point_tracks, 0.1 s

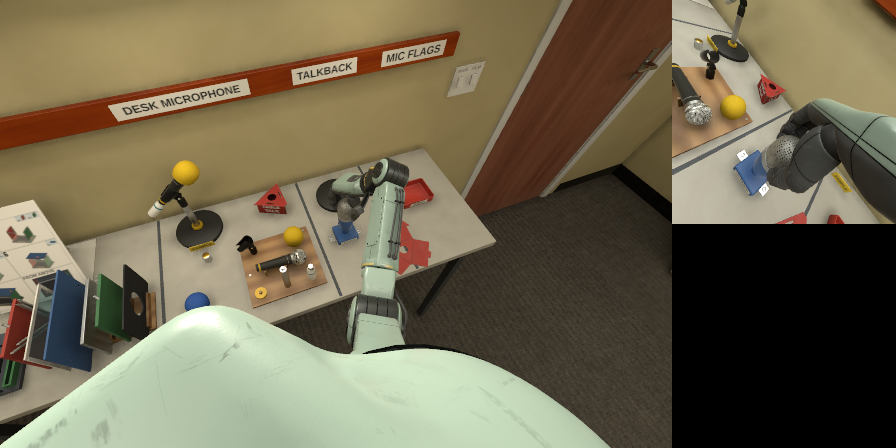R 31 -45 964, 1 57 82, -71 -58 40, 47, tips 21 22 149, 31 87 150, 8 88 150, -13 51 68. Base. Head 46 55. Camera 915, 0 -57 -82
0: (345.6, 182.9, 0.865)
1: (352.6, 214.8, 0.951)
2: (337.1, 202.8, 0.978)
3: (0.021, 0.022, 0.149)
4: (0.031, 0.087, 0.150)
5: (0.008, 0.088, 0.150)
6: (-0.013, 0.051, 0.068)
base: (0.000, 0.000, 0.000)
head: (0.808, 0.967)

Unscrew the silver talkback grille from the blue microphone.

0: (346.9, 181.6, 0.865)
1: (353.4, 210.7, 0.957)
2: (338.3, 204.8, 0.970)
3: (0.019, 0.050, 0.142)
4: (0.029, 0.072, 0.147)
5: (0.007, 0.074, 0.146)
